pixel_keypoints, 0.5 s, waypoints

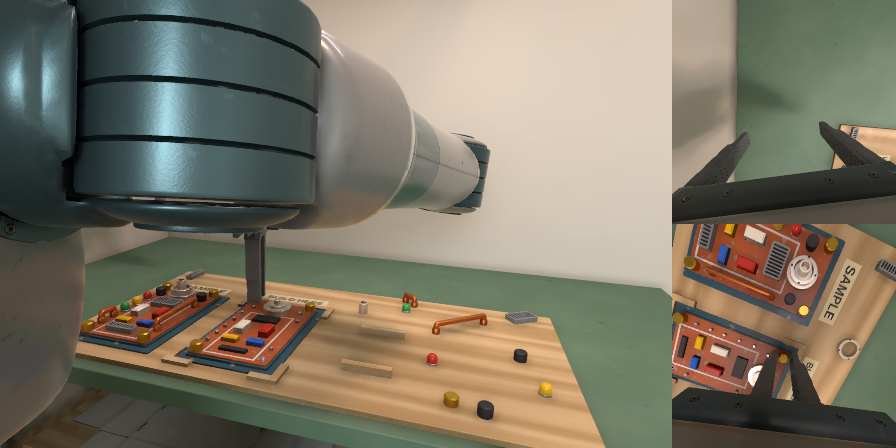R -146 126 810, -2 98 21, 5 -20 98, 23. L -481 -5 1033, -3 98 20, 100 4 -5, 128. Base. Camera 328, 3 -98 -20

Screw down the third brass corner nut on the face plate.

R419506500430603517411598484 L292419500
